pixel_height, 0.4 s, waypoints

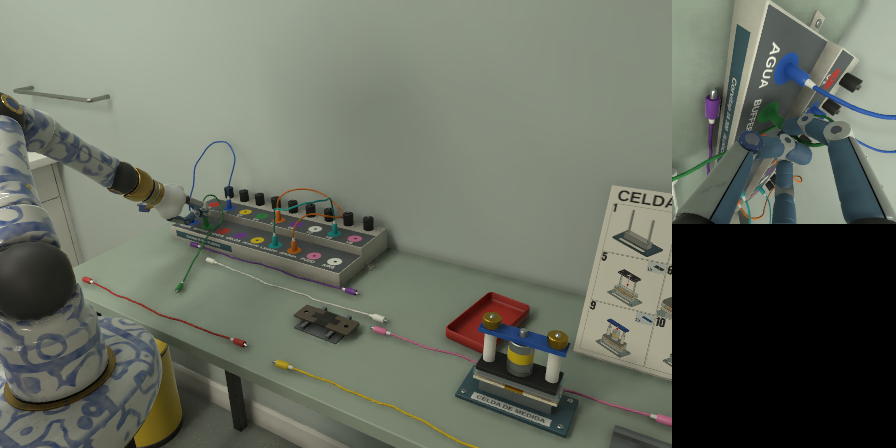R -374 556 1312, 52 64 56, 45 -77 46, 9, tips 0 21 117, 8 3 140, -6 4 140. Base. Camera 626, -2 41 91, 100 5 0

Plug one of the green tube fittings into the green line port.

R201222051499500500504t500500502i482492488m516491488 B500500500
